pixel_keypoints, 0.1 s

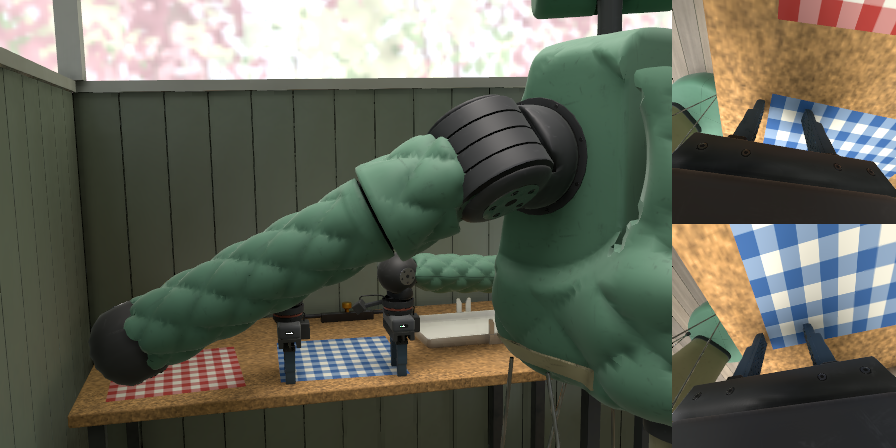R 138 311 1450, 2 99 15, -12 -14 98, 52. L -99 321 1421, 2 99 15, -12 -14 98, 52. Base. Camera 510, -3 -99 -13

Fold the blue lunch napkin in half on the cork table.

R561632500566721498558702502 L451642500453714498454731503 B500500500
